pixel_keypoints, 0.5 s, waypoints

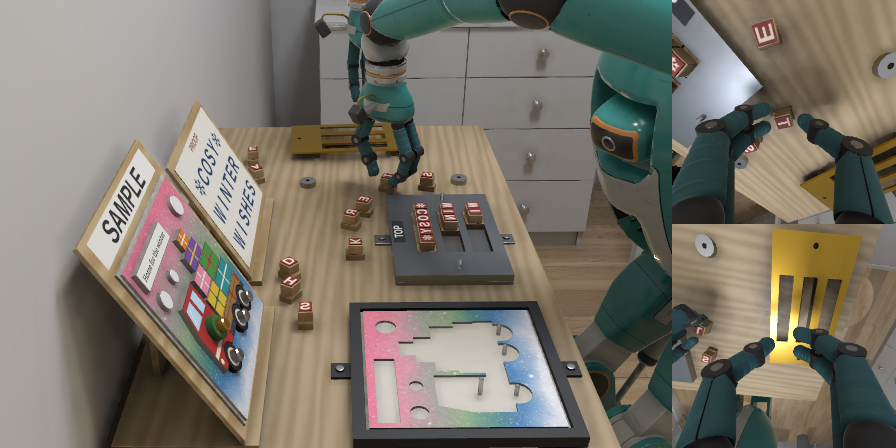R 48 -215 1314, 0 87 49, -18 -48 86, 20, tips 0 -19 146, 12 18 147, -12 18 147. L 77 -82 1215, 3 87 49, -76 -30 58, 29, tips 0 24 145, 12 -22 147, -12 -22 147. Base. Camera 1408, -1 -87 -49

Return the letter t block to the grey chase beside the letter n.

R529201500530314498525301502t500499500i500501501m500500500 L550318504537421503560433505t500500501i500500500m500500499 B500500500
